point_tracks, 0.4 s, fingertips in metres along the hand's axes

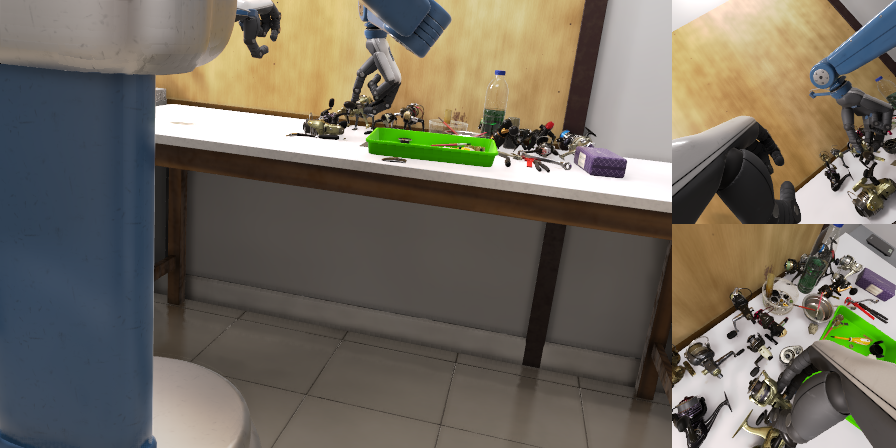R 79 -355 1940, -55 73 40, 82 56 10, 23, tips 21 43 176, 33 87 178, 9 88 177, -15 61 79, -31 59 72. L -181 -485 1811, 23 60 77, -40 78 -48, 16, tips 24 -40 154, 24 -93 157, 9 -62 105, -14 -58 94, -30 -56 84. Camera 1040, 8 -96 -28
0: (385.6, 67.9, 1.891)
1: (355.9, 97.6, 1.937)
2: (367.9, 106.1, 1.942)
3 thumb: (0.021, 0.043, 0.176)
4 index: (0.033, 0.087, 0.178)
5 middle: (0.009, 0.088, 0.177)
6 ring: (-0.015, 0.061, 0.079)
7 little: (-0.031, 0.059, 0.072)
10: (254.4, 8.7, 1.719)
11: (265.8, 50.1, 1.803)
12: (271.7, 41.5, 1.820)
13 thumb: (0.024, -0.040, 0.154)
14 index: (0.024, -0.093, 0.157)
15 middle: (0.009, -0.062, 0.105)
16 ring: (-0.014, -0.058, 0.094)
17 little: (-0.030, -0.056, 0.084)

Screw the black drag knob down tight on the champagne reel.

0: (383.8, 73.9, 1.912)
1: (356.2, 105.7, 1.944)
2: (363.9, 111.2, 1.943)
3 thumb: (0.026, 0.077, 0.164)
4 index: (0.030, 0.065, 0.169)
5 middle: (0.009, 0.075, 0.172)
7 little: (-0.030, 0.059, 0.072)
10: (254.2, 8.6, 1.719)
11: (265.6, 50.0, 1.803)
12: (271.5, 41.4, 1.820)
14 index: (0.024, -0.093, 0.156)
15 middle: (0.009, -0.062, 0.106)
